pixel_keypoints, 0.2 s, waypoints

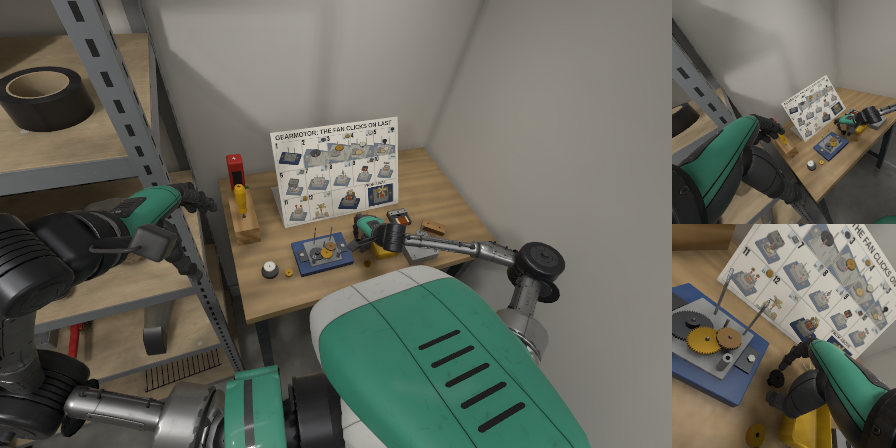R 79 56 1023, -10 54 84, -32 -82 48, 62, tips 21 21 125, 21 73 125, 4 123 122, -14 121 116, -33 115 95. L -192 20 463, 23 43 87, 1 90 -44, 90, tips 15 6 124, 21 -99 125, 4 -100 125, -12 -100 122, -28 -100 105. Base. Camera 850, 11 -62 -77

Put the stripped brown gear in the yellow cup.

R532489485529536488520507484t500500500i500500500m500499500r500499500l500500501 L302456500358577498371468502t500499500m500500500r500500500l500500500 B500500500
